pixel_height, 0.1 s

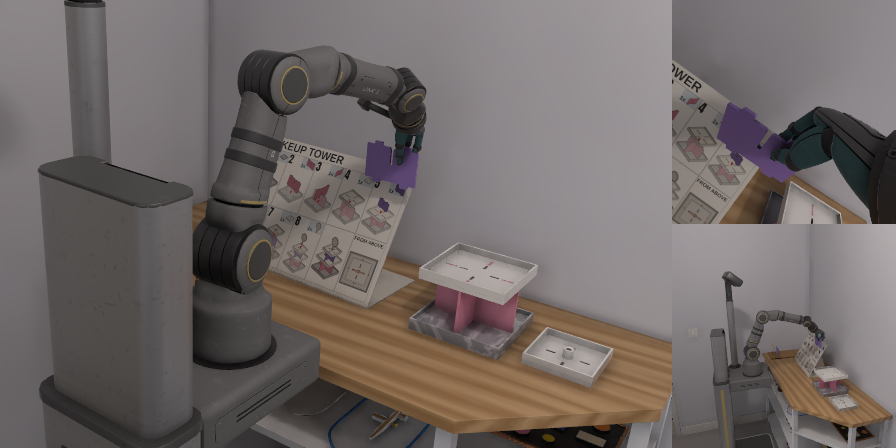R 162 428 1516, -15 96 24, 58 -11 81, 0, tips 13 33 104, 18 44 105, 3 44 105. Base. Camera 736, 2 36 93, 100 -6 0

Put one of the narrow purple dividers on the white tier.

R430165307500500500500t506538474i497475483m502483489 B500500500
